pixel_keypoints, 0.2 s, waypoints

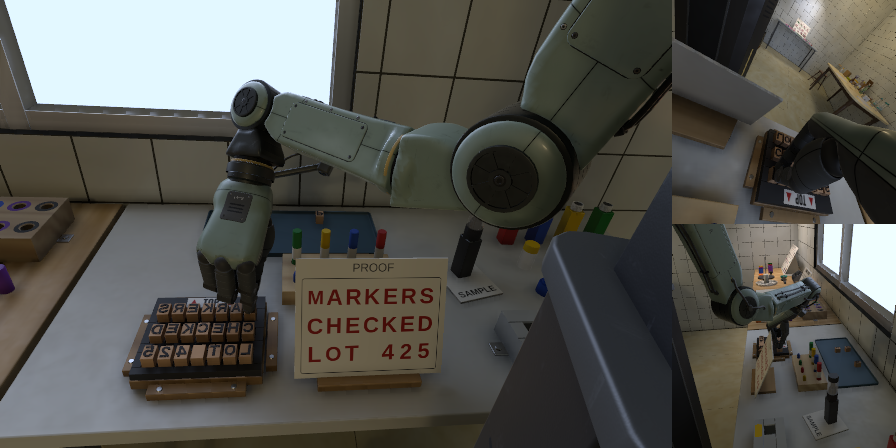R -125 106 580, -8 83 55, -21 52 -83, 0, tips 18 50 148, 23 63 151, 8 53 82, -13 49 73. Base. Camera 470, 8 -84 -54

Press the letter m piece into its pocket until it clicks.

R410522522416615518411629518t501505499i500494498m500500498r500501498 B500500500
